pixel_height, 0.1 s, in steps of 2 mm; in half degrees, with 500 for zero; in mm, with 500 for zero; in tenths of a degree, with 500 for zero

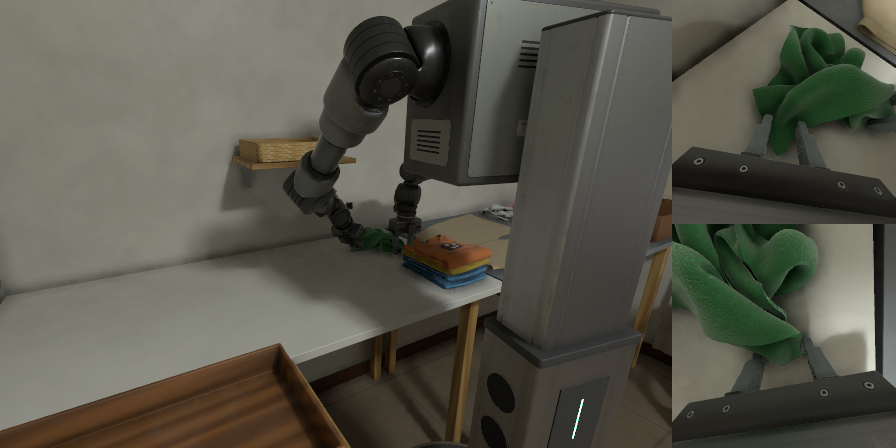R 243 460 1188, -3 100 5, 90 1 44, 51. L 78 456 1224, 35 76 54, 84 0 -55, 33. Base. Camera 1234, 0 29 96, 100 0 0

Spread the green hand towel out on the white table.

R401249387500500499490 L355245387499500500494 B500500500
